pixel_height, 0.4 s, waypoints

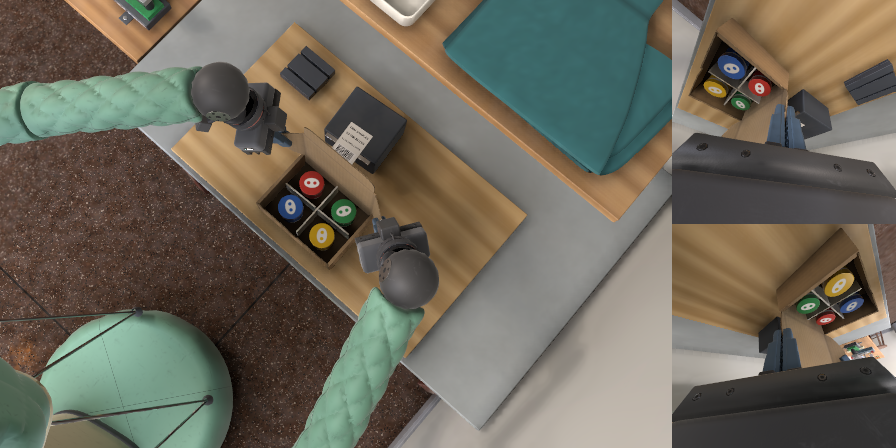R 76 1170 232, -14 82 56, -97 0 -25, 1. L -95 1163 388, 40 91 -5, 14 0 99, 2. Base. Camera 1314, 0 98 20, 100 0 0

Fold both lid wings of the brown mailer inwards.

R364224142504567498503 L285151149502432496503 B500500500
